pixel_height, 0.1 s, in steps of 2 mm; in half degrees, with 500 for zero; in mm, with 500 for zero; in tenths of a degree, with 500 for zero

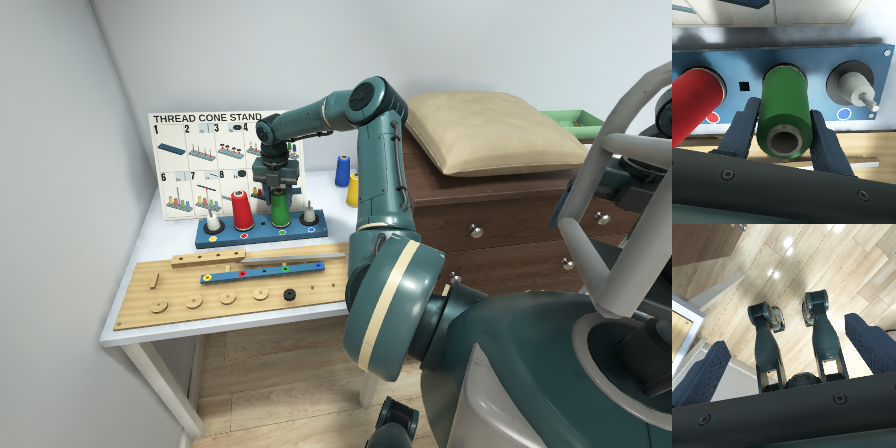R 446 353 400, 0 100 0, 87 0 -50, 110. L -133 553 715, 0 100 0, 100 0 -8, 45. Base. Camera 1417, 3 66 75, 100 -4 0

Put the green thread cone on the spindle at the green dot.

R594232532 L278199432500500500492 B500500500
